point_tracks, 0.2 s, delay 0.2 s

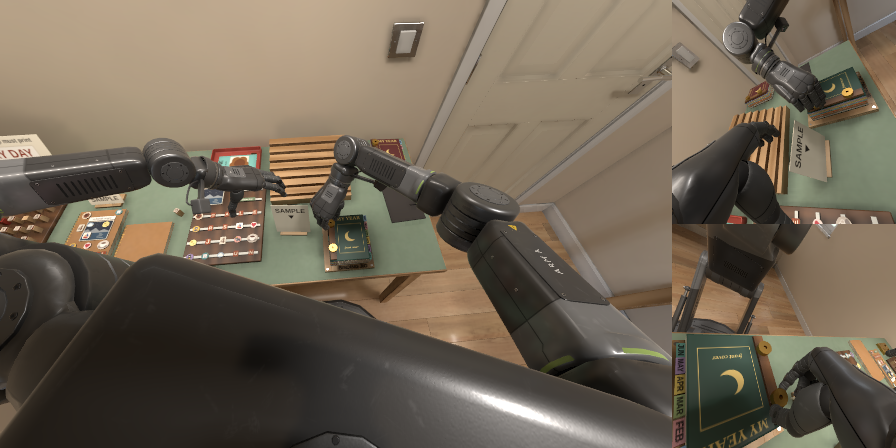R -15 -4 673, 0 47 88, -63 68 -37, 9, tips 15 30 124, 15 64 125, 7 44 73, -10 40 65, -22 39 58. L -205 -54 600, 1 47 88, -87 43 -23, 96, tips 15 23 116, 22 -117 117, 4 -117 119, -13 -118 115, -28 -113 96. Base. Head 17 62. Camera 669, 0 -47 -88
0: (329.1, 199.0, 0.567)
1: (333.0, 218.2, 0.678)
2: (326.7, 224.9, 0.668)
3: (0.015, 0.030, 0.124)
4: (0.015, 0.064, 0.125)
5: (0.007, 0.044, 0.073)
6: (-0.010, 0.040, 0.065)
7: (-0.022, 0.039, 0.058)
10: (241.6, 172.9, 0.494)
11: (237.4, 212.0, 0.587)
12: (278.5, 194.1, 0.613)
13: (0.015, 0.023, 0.116)
14: (0.022, -0.117, 0.117)
15: (0.004, -0.117, 0.119)
16: (-0.013, -0.118, 0.115)
17: (-0.028, -0.113, 0.096)
base: (0.000, 0.000, 0.000)
head: (0.295, 1.080)

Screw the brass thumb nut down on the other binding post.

0: (328.9, 198.8, 0.566)
1: (333.3, 220.3, 0.674)
2: (326.9, 222.1, 0.671)
3: (0.016, 0.041, 0.121)
4: (0.016, 0.054, 0.122)
5: (0.007, 0.044, 0.069)
6: (-0.010, 0.040, 0.061)
7: (-0.021, 0.039, 0.055)
10: (241.4, 173.0, 0.494)
11: (237.2, 212.1, 0.587)
12: (278.3, 194.1, 0.613)
14: (0.021, -0.117, 0.117)
15: (0.004, -0.118, 0.118)
17: (-0.028, -0.114, 0.095)
